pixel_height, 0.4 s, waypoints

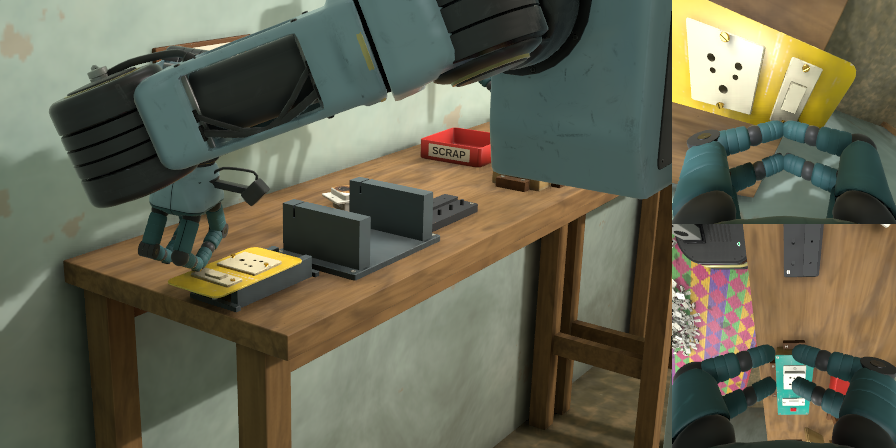R 265 291 1483, 0 100 0, -79 0 62, 14, tips 19 -15 109, 19 15 109, -19 15 109, -19 -15 110. L -172 404 1078, -11 99 3, -31 0 -95, 0, tips 19 5 109, 19 -7 109, -19 -6 109, -19 5 109. Base. Camera 434, 0 31 95, 100 0 0

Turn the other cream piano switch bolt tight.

R514103144500500500499t500500500i500500500m500500500r500500500 L178276026504500497500t500494496i500509494m500508495r500492494
